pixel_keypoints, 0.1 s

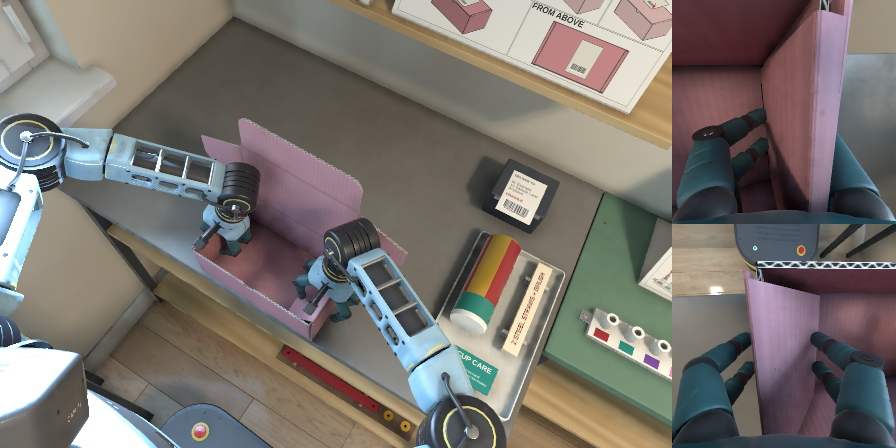R -25 140 933, -22 50 84, -82 -56 12, 59, tips 18 -40 131, 19 35 131, -19 40 131, -19 -40 131. L -240 26 1016, -35 39 85, -77 -64 -2, 5, tips 19 -3 129, 19 -24 130, -19 -24 129, -19 -2 128. Base. Camera 940, 5 -48 -88

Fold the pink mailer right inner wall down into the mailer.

R498571517506631508478606515t500508499i500492499m500490500r500511499 L393482501380514501388522501t500491495i500512497m500510498r500489493 B500500500
